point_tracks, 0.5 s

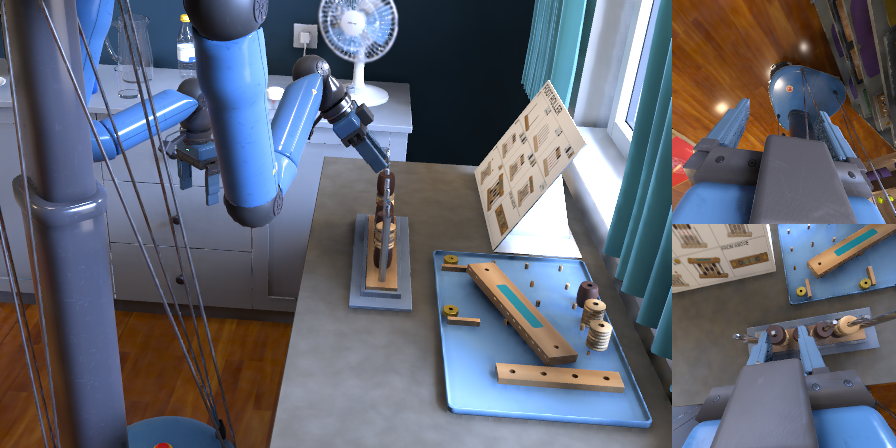R 87 -130 1589, 60 72 34, -6 47 -88, 39. L -308 -74 1746, -4 88 47, 68 37 -64, 94. Base. Camera 832, 4 -88 -47
0: (342.3, 114.1, 1.549)
1: (377.8, 153.6, 1.616)
2: (377.5, 165.0, 1.563)
10: (195.6, 140.2, 1.690)
11: (212.6, 198.9, 1.709)
12: (183.8, 181.7, 1.782)
base: (0.000, 0.000, 0.000)

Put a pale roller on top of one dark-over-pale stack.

0: (387.5, 131.8, 1.474)
1: (422.6, 171.0, 1.547)
2: (424.1, 186.8, 1.482)
10: (195.9, 140.2, 1.689)
11: (212.9, 199.0, 1.709)
12: (184.1, 181.7, 1.781)
